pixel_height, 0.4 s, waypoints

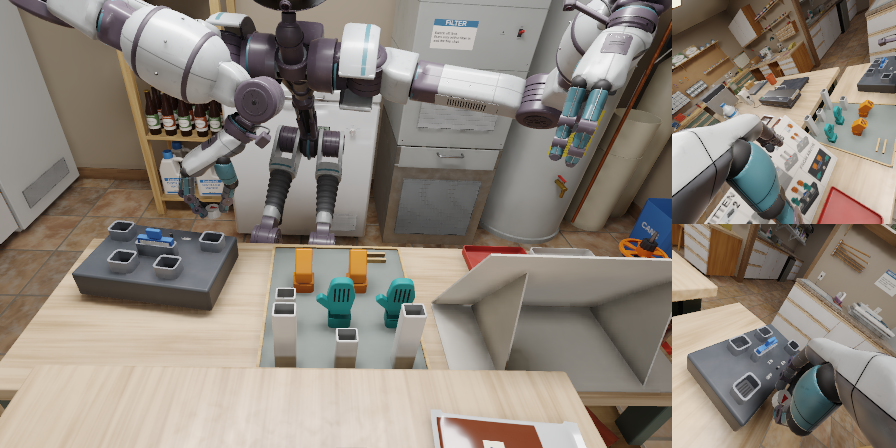R -238 486 709, 1 100 1, -98 1 -19, 21, tips 21 37 153, 33 78 154, 9 79 154. L 404 254 622, 0 100 -1, 52 1 85, 119, tips 22 14 152, 30 -130 154, 6 -130 154. Base. Camera 608, 3 59 81, 100 -5 0

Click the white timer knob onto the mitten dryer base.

R170214118501495501485t504532488i498484494m499483493 L568136354500500500500 B500500500
